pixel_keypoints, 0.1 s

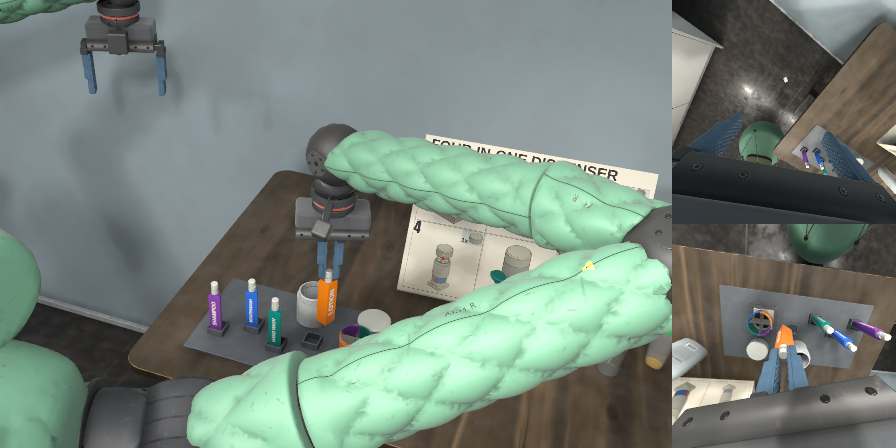R -11 72 1171, -6 82 57, -100 -3 -6, 11. L -371 -245 1315, -6 82 57, 100 1 8, 110. Camera 1661, 5 -82 -57

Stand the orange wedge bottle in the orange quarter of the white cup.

R500476495503567498491572493 L285196500329295500255293500
